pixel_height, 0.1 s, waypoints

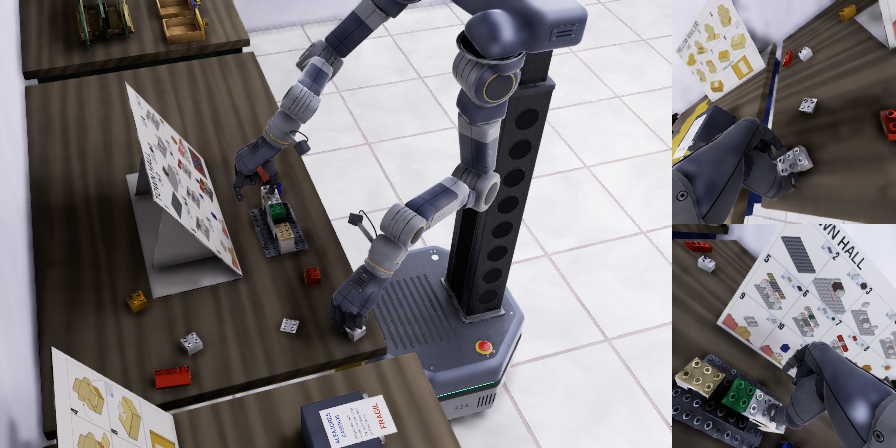R -165 1159 1318, 0 100 -1, -94 0 -33, 34, tips 15 13 124, 15 80 126, 7 44 74, -10 41 64, -21 39 59. L 40 1220 1000, -2 100 -2, 75 3 66, 16, tips 15 -23 124, 16 -64 125, 6 -44 72, -10 -40 64, -21 -40 58. Base. Camera 1243, 1 69 73, 100 -1 0

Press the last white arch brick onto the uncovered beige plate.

R255190091501500500500t500500500i500500500m500500501r500499502l501500501 L347321023501501500485t502481496i502517494m500500496r500500496l500500496 B500500500
